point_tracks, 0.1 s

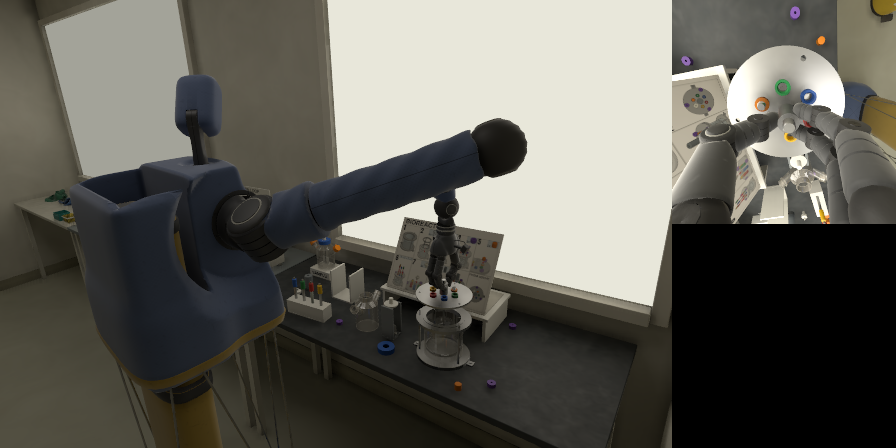R 362 195 1438, 6 95 31, -81 23 -54, 14, tips 0 -16 175, 15 21 177, -15 19 177. Base. Camera 954, -6 -94 -33
0: (444.5, 248.1, 1.401)
1: (447.2, 280.1, 1.448)
2: (440.3, 283.2, 1.429)
3: (0.000, -0.016, 0.175)
4: (0.015, 0.021, 0.177)
5: (-0.015, 0.019, 0.177)
base: (0.000, 0.000, 0.000)

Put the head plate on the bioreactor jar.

0: (444.0, 256.1, 1.409)
1: (445.4, 288.3, 1.452)
2: (441.3, 290.2, 1.442)
3: (0.000, 0.018, 0.155)
4: (0.015, -0.008, 0.164)
5: (-0.015, -0.011, 0.163)
